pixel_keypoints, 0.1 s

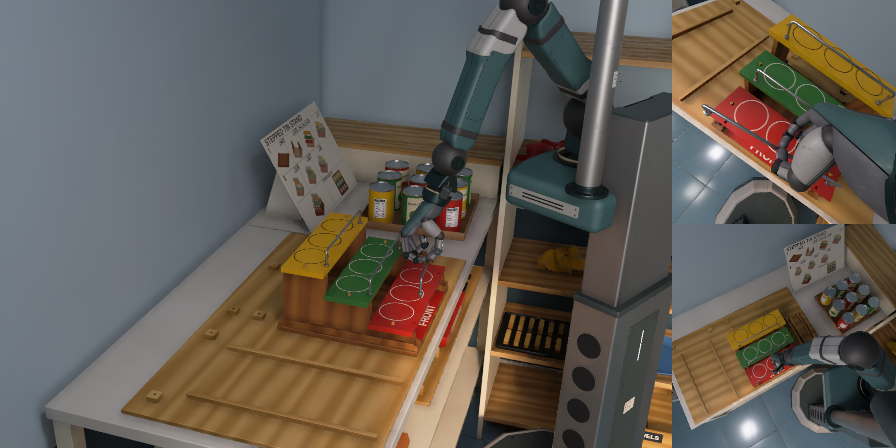R 204 86 1802, 31 95 6, -88 26 39, 0, tips 18 38 106, 20 53 108, 7 45 62. Base. Camera 969, 1 -91 -41

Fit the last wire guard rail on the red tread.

R574494505595568505584572506t502511494i501490494m500500500 B500500500
